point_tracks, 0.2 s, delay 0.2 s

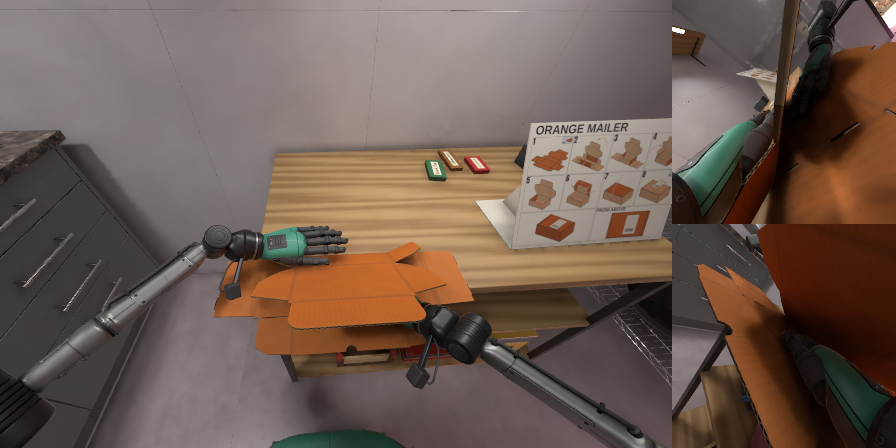R 79 200 584, -30 44 85, -65 -74 16, 30, tips 56 104 74, 27 144 96, 4 154 102, -18 145 97, -40 123 85. L -66 97 625, 38 45 81, -90 38 21, 27, tips 51 -106 73, 27 -144 97, 5 -153 102, -17 -145 97, -39 -120 88. Base. Head -4 38. Camera 1287, 1 -70 -72
0: (394.7, 299.8, 0.483)
1: (376.2, 317.8, 0.581)
2: (361.8, 300.8, 0.588)
3: (0.056, 0.104, 0.074)
4: (0.027, 0.144, 0.096)
5: (0.004, 0.154, 0.102)
6: (-0.018, 0.145, 0.097)
7: (-0.040, 0.123, 0.085)
10: (281.9, 243.4, 0.527)
11: (300.1, 265.3, 0.630)
12: (316.9, 258.7, 0.620)
13: (0.051, -0.106, 0.073)
14: (0.027, -0.144, 0.097)
15: (0.005, -0.153, 0.102)
16: (-0.017, -0.145, 0.097)
17: (-0.039, -0.120, 0.088)
base: (0.000, 0.000, 0.000)
head: (-0.069, 0.664)

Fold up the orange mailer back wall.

0: (393.1, 300.7, 0.491)
1: (374.8, 318.3, 0.587)
2: (364.5, 306.6, 0.594)
4: (0.027, 0.141, 0.100)
5: (0.003, 0.140, 0.115)
6: (-0.018, 0.141, 0.101)
10: (282.8, 246.6, 0.532)
11: (297.9, 268.0, 0.636)
12: (318.9, 260.2, 0.624)
13: (0.066, -0.095, 0.080)
16: (-0.018, -0.145, 0.097)
17: (-0.040, -0.123, 0.085)
